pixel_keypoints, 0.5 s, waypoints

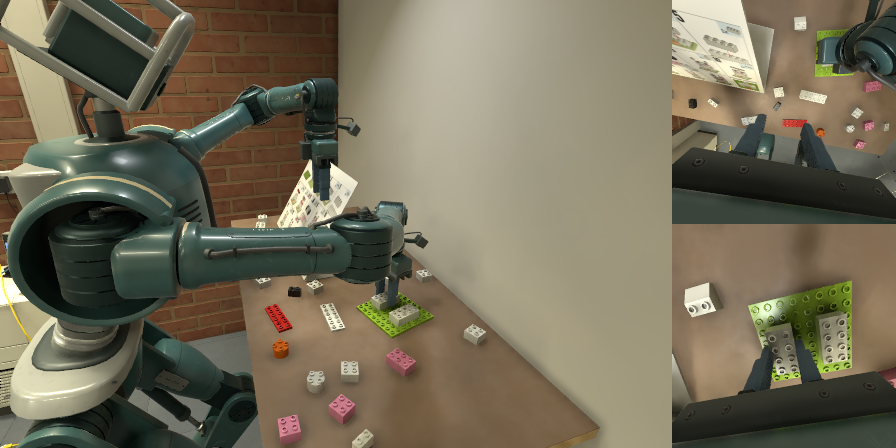R 119 174 865, 0 92 39, 55 32 -77, 30. L -34 -75 824, -1 92 39, 30 38 -88, 49. Base. Camera 1287, 0 -92 -39

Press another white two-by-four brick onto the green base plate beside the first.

R550541502543601497553613506 B500500500
